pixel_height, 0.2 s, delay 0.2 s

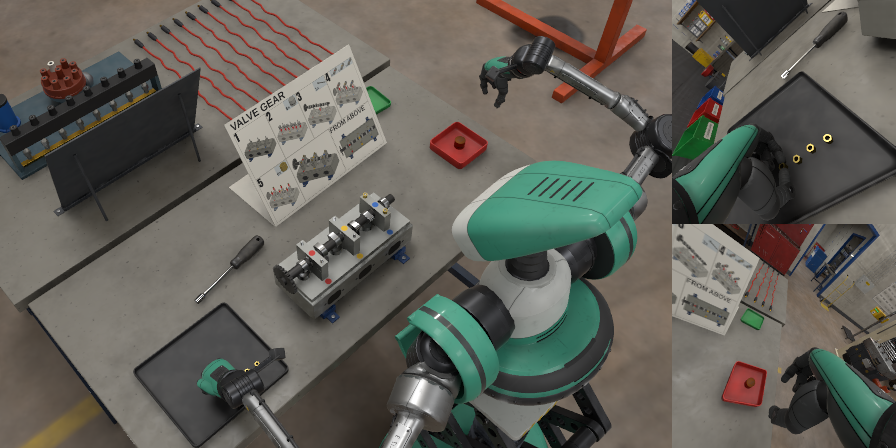R 363 1154 1270, 0 100 0, -43 0 90, 23, tips 15 21 125, 15 73 125, 6 44 74, -10 40 66, -21 39 59. L -260 1405 618, 0 100 1, 70 0 -71, 0, tips 17 -35 105, 19 -56 107, 6 -44 70, -10 -40 62, -21 -39 56. Base. Camera 1404, -1 80 61, 100 2 0

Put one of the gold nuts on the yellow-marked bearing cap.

R490095250500500500499t500500500i500500500m500500500r500500500l501500500 L228387001500500500499t501496499i501506498m500500495r500500496l500499497 B500500500
